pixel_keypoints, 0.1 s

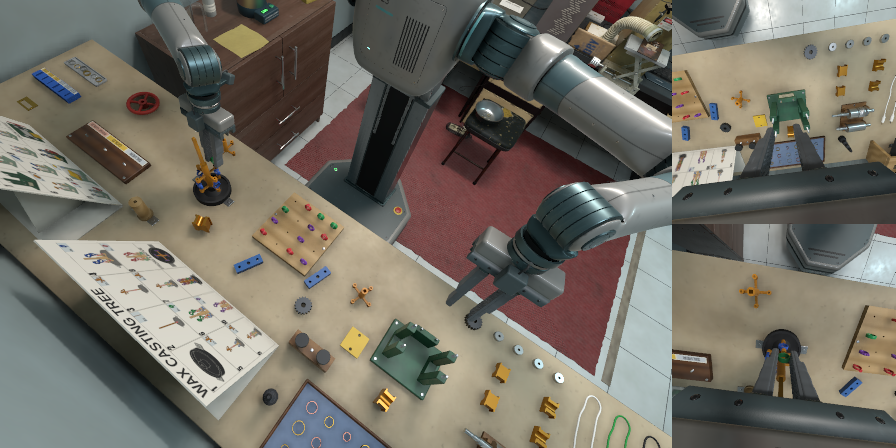R -325 -173 875, -19 57 80, 81 55 -20, 21. L 237 152 609, -27 62 73, 81 56 -18, 35. Base. Camera 1696, 12 -46 -88

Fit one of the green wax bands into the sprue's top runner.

R373347501371394503386410500 L668571500 B500500500
